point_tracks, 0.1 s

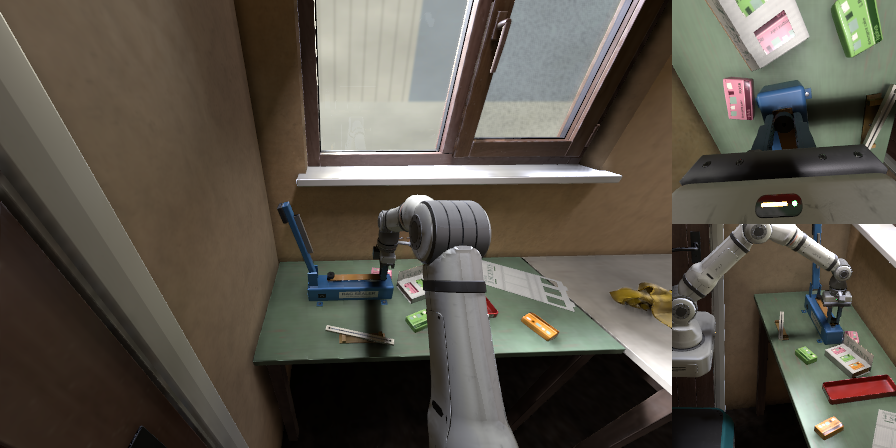R 175 184 837, 0 86 51, -6 51 -86, 27. Camera 688, 0 -86 -51
0: (385.8, 246.5, 0.775)
1: (381.2, 268.1, 0.857)
2: (382.7, 276.8, 0.817)

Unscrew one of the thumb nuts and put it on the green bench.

0: (385.8, 246.4, 0.775)
1: (378.6, 268.8, 0.853)
2: (385.5, 276.1, 0.819)
